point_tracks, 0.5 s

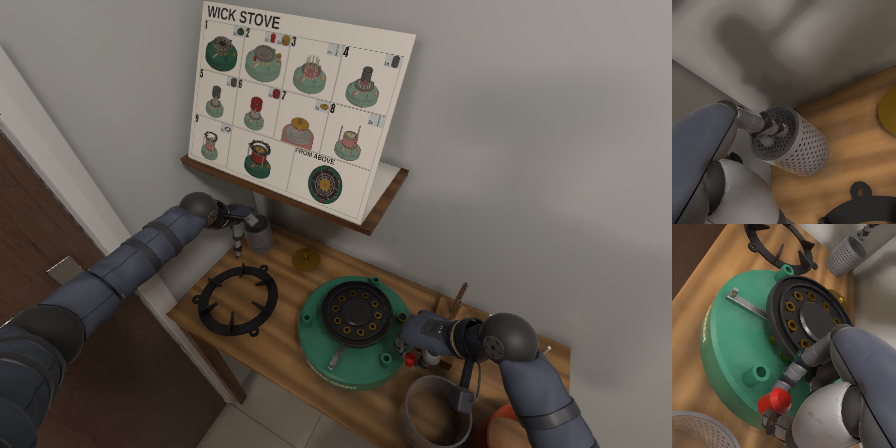R 148 259 624, 0 69 72, -80 -44 42, 4, tips 17 35 124, 19 62 125, 6 45 63, -10 43 55, -22 42 50. L -237 36 852, 0 69 72, -22 70 -68, 94, tips 15 8 124, 24 -102 126, 6 -102 126, -10 -40 66, -22 -39 60. Base. Camera 770, 0 -69 -72
0: (423.0, 328.4, 0.538)
1: (416.6, 360.2, 0.619)
2: (405.6, 352.7, 0.629)
3: (0.017, 0.035, 0.124)
4: (0.019, 0.062, 0.125)
5: (0.006, 0.045, 0.063)
6: (-0.010, 0.043, 0.055)
7: (-0.022, 0.042, 0.050)
10: (235.5, 203.1, 0.765)
11: (236.5, 253.0, 0.813)
12: (254.0, 221.3, 0.890)
13: (0.015, 0.008, 0.124)
14: (0.024, -0.102, 0.126)
15: (0.006, -0.102, 0.126)
16: (-0.010, -0.040, 0.066)
17: (-0.022, -0.039, 0.060)
base: (0.000, 0.000, 0.000)

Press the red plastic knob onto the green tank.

0: (349.9, 322.2, 0.539)
1: (352.7, 353.0, 0.623)
2: (342.9, 349.7, 0.628)
3: (0.021, 0.060, 0.113)
4: (0.020, 0.036, 0.114)
5: (0.006, 0.045, 0.062)
6: (-0.010, 0.043, 0.056)
7: (-0.022, 0.042, 0.051)
10: (235.4, 203.1, 0.765)
11: (236.5, 253.0, 0.813)
12: (253.9, 221.4, 0.890)
13: (0.015, 0.008, 0.125)
14: (0.024, -0.101, 0.126)
15: (0.006, -0.102, 0.125)
16: (-0.011, -0.040, 0.066)
17: (-0.021, -0.039, 0.060)
